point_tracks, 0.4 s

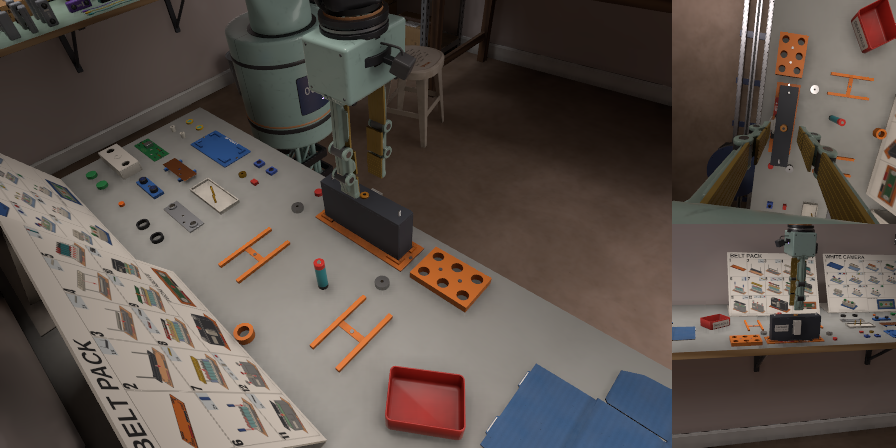R 46 -87 728, 9 70 70, -69 55 -46, 54. Base. Camera 606, -9 -70 -71
0: (358.2, 107.8, 0.643)
1: (376.6, 160.6, 0.745)
2: (347.2, 182.7, 0.711)
base: (0.000, 0.000, 0.000)

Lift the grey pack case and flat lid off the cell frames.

0: (359.2, 128.9, 0.670)
1: (376.9, 177.1, 0.772)
2: (348.5, 199.2, 0.738)
